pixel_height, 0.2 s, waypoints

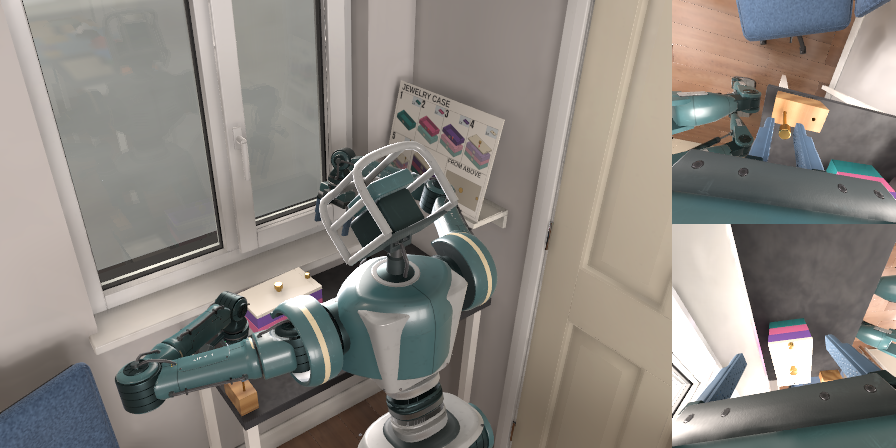R -37 976 1597, -20 96 -19, 69 0 -73, 110. L -265 1111 1119, 0 100 0, -57 0 82, 28. Base. Camera 1240, -1 52 85, 100 2 0

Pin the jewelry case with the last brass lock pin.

R331224264501500499500 L240371130500500502472 B500500500
